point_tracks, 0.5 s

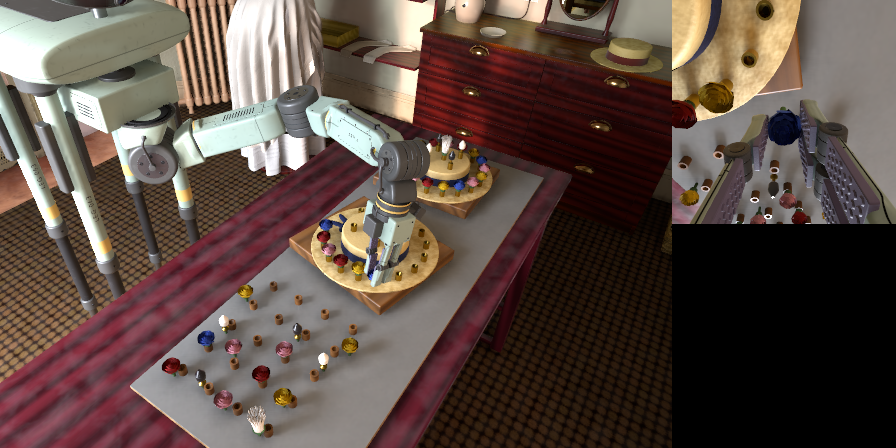R 80 93 1002, -15 83 54, 56 52 -64, 25. Base. Camera 1639, 1 -78 -63
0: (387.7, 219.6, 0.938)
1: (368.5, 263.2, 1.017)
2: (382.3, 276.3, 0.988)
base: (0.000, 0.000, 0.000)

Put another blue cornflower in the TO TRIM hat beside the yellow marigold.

0: (393.7, 202.0, 0.971)
1: (375.4, 245.4, 1.051)
2: (386.5, 256.6, 1.024)
